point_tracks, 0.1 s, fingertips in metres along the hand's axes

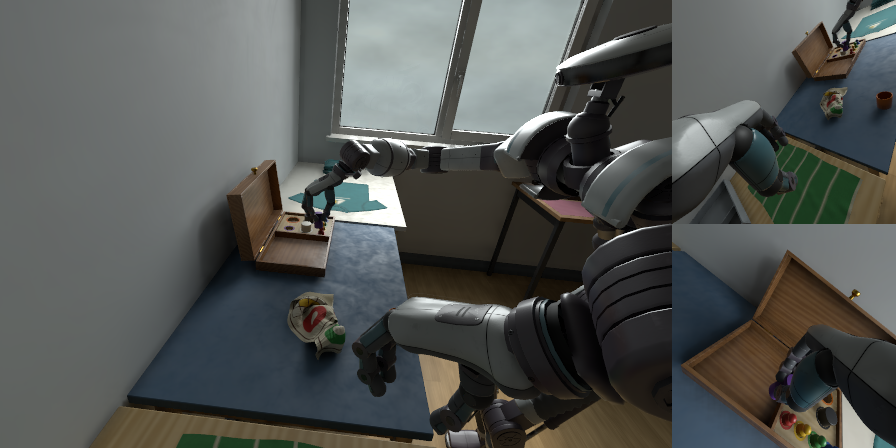R -64 -28 1138, -7 90 43, -99 -3 -10, 10, tips 22 40 153, 30 66 153, 6 75 155. L 86 192 351, -14 86 48, 76 41 -51, 50, tips 21 -23 153, 30 -93 154, 6 -93 154. Base. Camera 1401, 7 -89 -44
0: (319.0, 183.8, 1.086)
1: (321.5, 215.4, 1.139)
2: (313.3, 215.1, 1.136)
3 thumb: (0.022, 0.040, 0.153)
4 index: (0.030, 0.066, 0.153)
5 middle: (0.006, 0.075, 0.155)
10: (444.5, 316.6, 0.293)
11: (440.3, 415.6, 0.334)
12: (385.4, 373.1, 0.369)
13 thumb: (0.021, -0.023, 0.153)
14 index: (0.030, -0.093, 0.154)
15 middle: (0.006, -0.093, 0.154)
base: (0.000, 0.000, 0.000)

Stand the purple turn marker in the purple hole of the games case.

0: (307.5, 179.6, 1.120)
1: (309.0, 210.4, 1.172)
2: (303.7, 210.0, 1.172)
3 thumb: (0.022, 0.047, 0.151)
4 index: (0.030, 0.065, 0.153)
5 middle: (0.006, 0.070, 0.152)
10: (444.4, 317.0, 0.293)
11: (440.2, 415.8, 0.334)
12: (385.5, 373.5, 0.369)
